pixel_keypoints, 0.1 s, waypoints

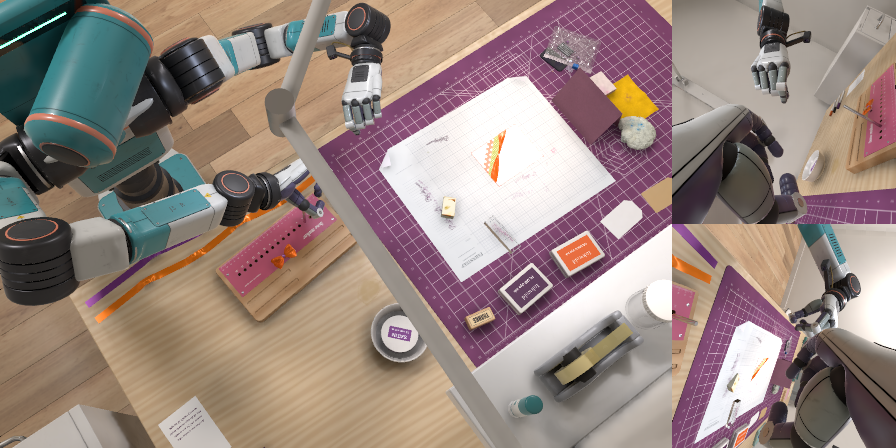R -13 -53 1248, 78 41 47, 21 -88 43, 13, tips 17 25 104, 17 70 106, 6 36 87, -8 32 78, -18 32 70. L 53 -186 1353, 19 88 45, 32 -48 81, 7, tips 18 -29 104, 18 -67 105, 7 -36 86, -8 -31 79, -18 -32 70. Camera 1372, 0 -33 -94

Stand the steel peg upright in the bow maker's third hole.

done
